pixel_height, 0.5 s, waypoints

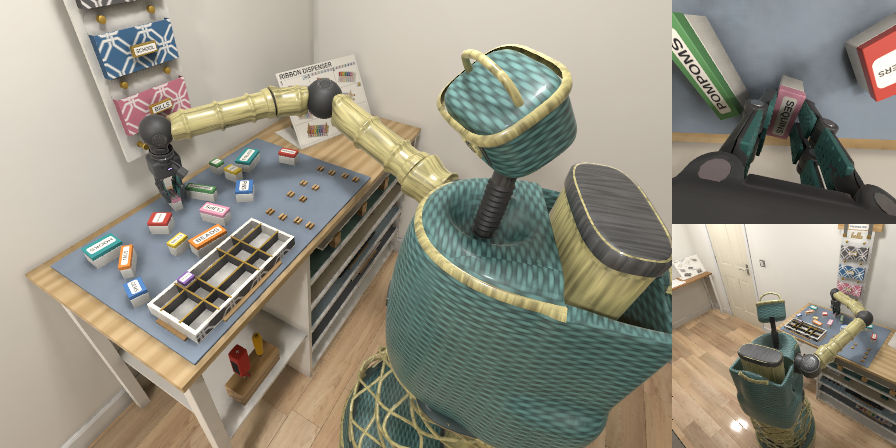R -498 701 942, -13 98 15, -74 0 -68, 27. Base. Camera 768, 2 66 75, 100 -3 0

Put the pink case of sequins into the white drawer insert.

R167179117500502500494 B500500500
